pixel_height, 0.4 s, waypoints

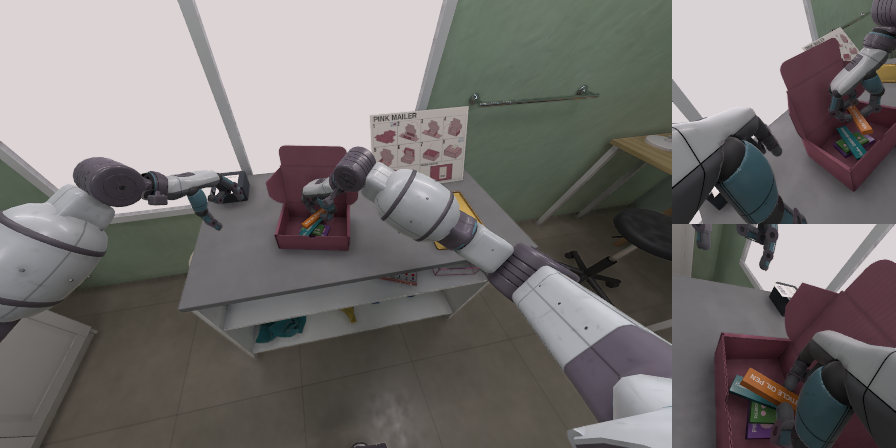R -57 542 512, 0 100 -1, -76 0 65, 8, tips 24 37 132, 27 75 135, 8 55 79. L -311 458 457, 26 96 8, -36 17 -92, 59, tips 21 -4 154, 21 -112 155, 9 -54 93. Base. Head -8 49. Camera 634, 0 75 66, 100 0 0

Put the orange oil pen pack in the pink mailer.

R313221045501500501492t501506498i501493497m500499500 L227208177500500500501t500500500i500500500m500500500 B500500500
